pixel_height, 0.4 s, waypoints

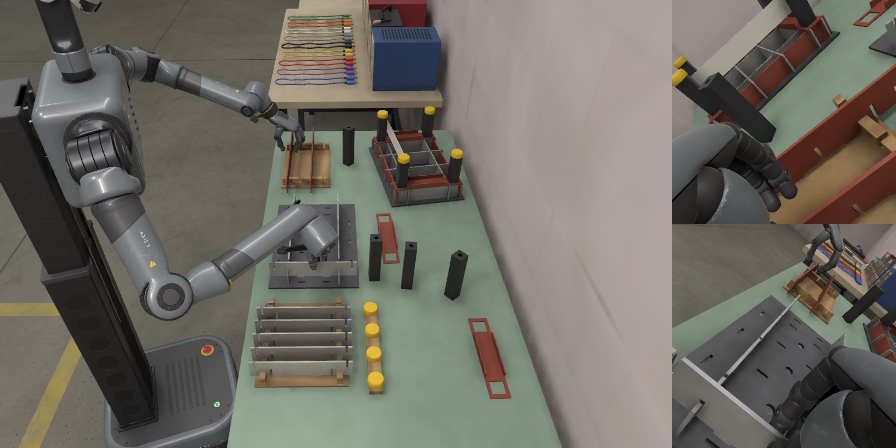R -67 964 983, -2 100 4, -5 -4 100, 0, tips 16 38 123, 24 53 125, 6 53 124, -13 53 121. L -170 960 1562, 0 100 0, -100 0 0, 30, tips 17 -24 124, 26 -70 125, 6 -70 125, -15 -70 121. Base. Camera 1044, 0 64 76, 100 1 0

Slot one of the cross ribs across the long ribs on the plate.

R312263075500500500500t503523490i499485493m500493497r500498499 L288146084500500500501t500500500i500499500m500500500r500500500 B500500500
